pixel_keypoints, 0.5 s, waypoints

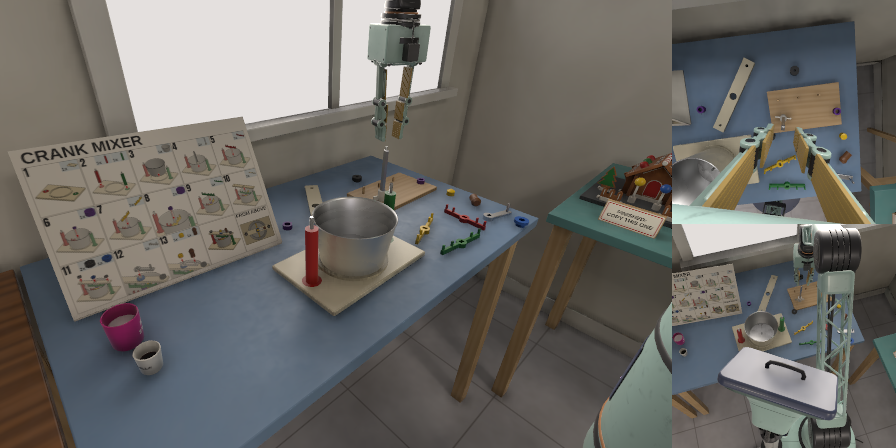R 139 -245 959, -3 86 51, 88 -22 41, 40. Base. Camera 488, 3 -86 -51

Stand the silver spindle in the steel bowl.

R553323534540393532558389531 B500500500
